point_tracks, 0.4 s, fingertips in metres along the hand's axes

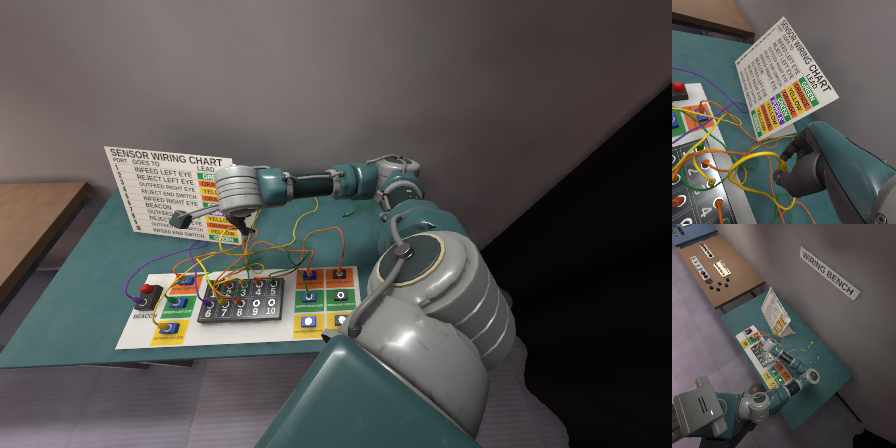R -242 12 584, -2 65 76, -58 -62 52, 2, tips 14 35 124, 16 59 125, 7 45 63, -10 43 56, -22 42 50. Base. Head -53 55. Camera 706, 0 -57 -82
0: (225.0, 192.8, 0.493)
1: (242.9, 230.5, 0.578)
2: (239.9, 225.1, 0.590)
3 thumb: (0.014, 0.035, 0.124)
4 index: (0.016, 0.059, 0.125)
5 middle: (0.007, 0.045, 0.063)
6 ring: (-0.010, 0.043, 0.056)
7 little: (-0.022, 0.042, 0.050)
base: (0.000, 0.000, 0.000)
head: (-0.919, 0.957)

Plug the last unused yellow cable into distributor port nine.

0: (245.7, 223.5, 0.490)
1: (247.6, 257.3, 0.571)
2: (247.3, 250.7, 0.582)
3 thumb: (0.015, 0.047, 0.120)
4 index: (0.017, 0.048, 0.121)
7 little: (-0.022, 0.042, 0.051)
head: (-0.919, 0.955)
